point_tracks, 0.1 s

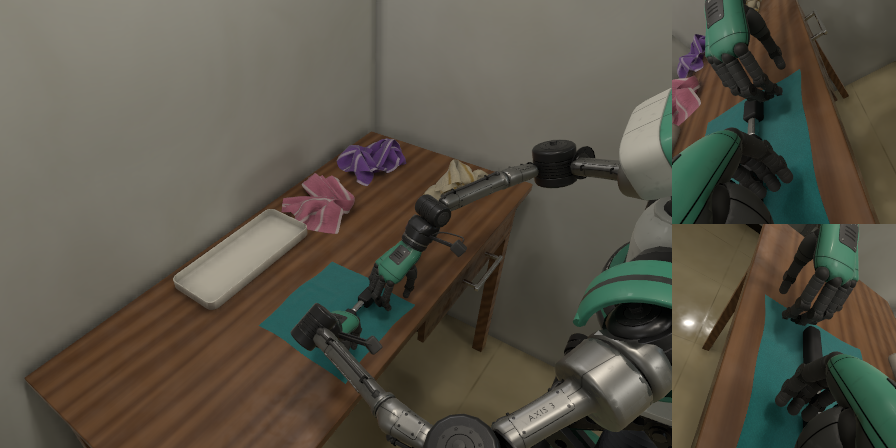R 138 170 1198, 4 78 63, -82 38 -42, 42, tips 15 18 124, 21 75 125, 4 75 126, -12 76 122, -28 78 110. L 22 268 1087, 3 78 63, -38 59 -71, 40, tips 15 -19 124, 21 -74 125, 4 -74 125, -12 -75 122, -27 -77 109. Base. Camera 1708, -4 -78 -62
0: (397.5, 259.3, 1.123)
1: (405.9, 292.0, 1.211)
2: (384.9, 304.0, 1.185)
3: (0.015, 0.018, 0.124)
4: (0.021, 0.075, 0.125)
5: (0.004, 0.075, 0.126)
6: (-0.012, 0.076, 0.122)
7: (-0.028, 0.078, 0.110)
10: (344.4, 313.7, 1.012)
11: (340.2, 364.0, 1.066)
12: (350.8, 341.8, 1.108)
13: (0.015, -0.019, 0.124)
14: (0.021, -0.074, 0.125)
15: (0.004, -0.074, 0.125)
16: (-0.012, -0.075, 0.122)
17: (-0.027, -0.077, 0.109)
base: (0.000, 0.000, 0.000)

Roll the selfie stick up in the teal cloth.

0: (398.0, 263.7, 1.129)
1: (406.3, 295.6, 1.218)
2: (385.9, 308.1, 1.191)
10: (345.0, 316.0, 1.018)
11: (340.7, 365.8, 1.072)
12: (351.2, 343.6, 1.115)
13: (0.014, -0.020, 0.124)
16: (-0.012, -0.074, 0.122)
